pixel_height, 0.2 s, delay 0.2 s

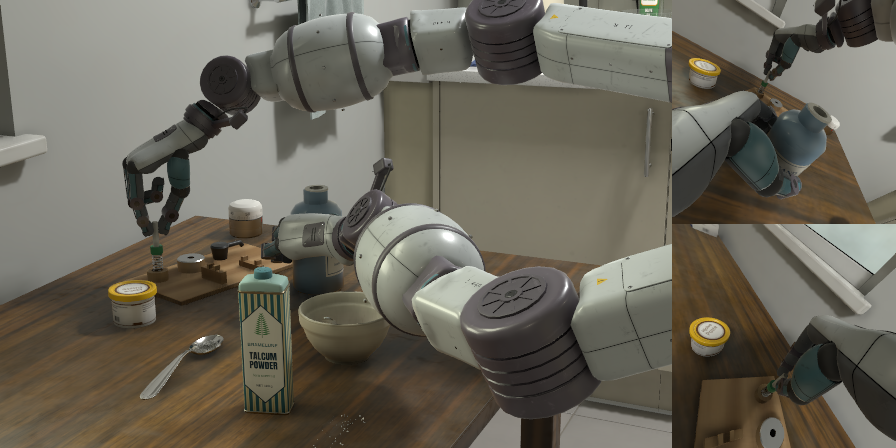R -302 484 1662, -10 99 -4, -97 -10 -23, 0, tips 20 45 153, 26 69 155, 9 54 82. L -43 517 1621, 9 49 87, 99 -1 -10, 73, tips 22 -12 153, 30 -104 155, 6 -106 154. Base. Camera 585, -1 28 96, 100 3 0

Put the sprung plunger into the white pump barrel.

R175184165500494500500t505515495i502486495m500501498 L316246068500500500486t502481499i499510500m500508499
